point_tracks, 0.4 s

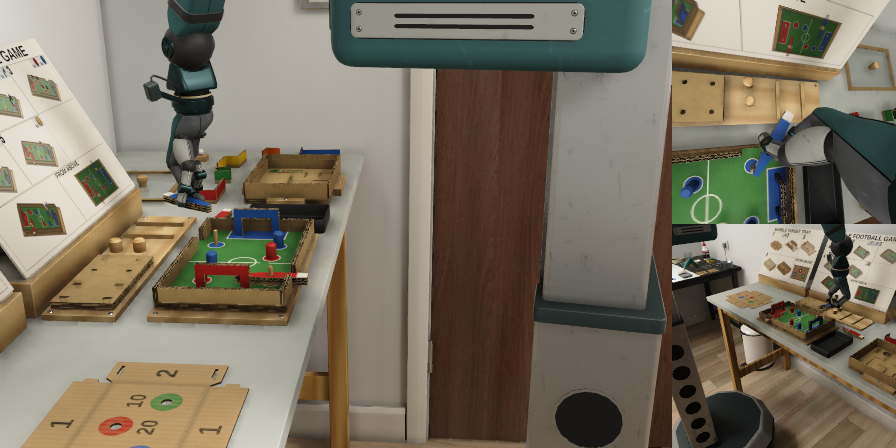R -210 -40 1275, 40 90 -17, -51 37 78, 0, tips 51 51 114, 20 45 120, 5 40 64. Base. Camera 463, -2 -94 -33
0: (173.3, 130.4, 1.295)
1: (204.1, 195.1, 1.267)
2: (199.2, 200.1, 1.283)
3: (0.051, 0.051, 0.114)
4: (0.020, 0.045, 0.120)
5: (0.005, 0.040, 0.064)
base: (0.000, 0.000, 0.000)

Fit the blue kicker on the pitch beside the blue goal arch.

0: (174.5, 138.7, 1.254)
1: (223.8, 199.0, 1.255)
2: (215.3, 205.4, 1.265)
3: (0.048, 0.050, 0.115)
4: (0.020, 0.046, 0.120)
